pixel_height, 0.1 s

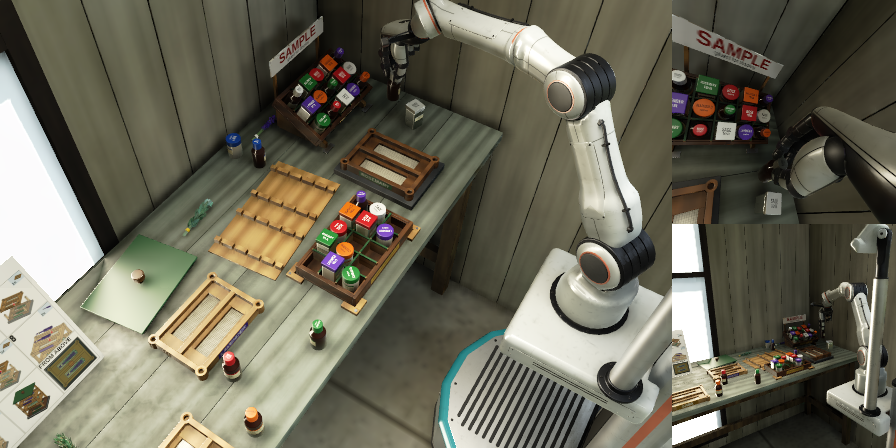R 148 1112 1398, 0 100 0, -35 -1 94, 12, tips 21 48 176, 34 80 178, 9 82 177, -14 61 79, -31 59 72. Base. Camera 1288, -1 78 62, 100 1 0

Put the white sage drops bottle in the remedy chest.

R388080185500486500488t503516495i497490496m500494497r500500500l501500500 B500500500
